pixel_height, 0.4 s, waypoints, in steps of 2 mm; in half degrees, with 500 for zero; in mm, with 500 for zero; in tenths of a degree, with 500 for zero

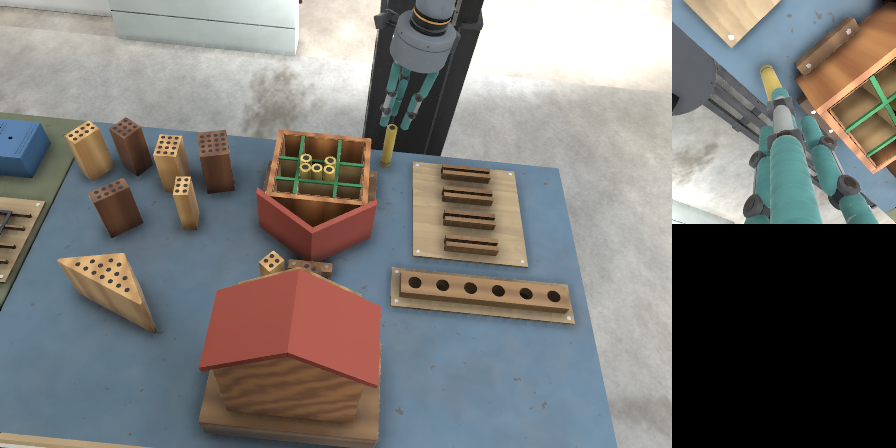R 158 727 776, -13 99 -6, -3 -6 -100, 32. Base. Camera 1666, 5 81 58, 100 -6 0

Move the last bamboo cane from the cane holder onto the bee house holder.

R394116469506506484500 B500499500
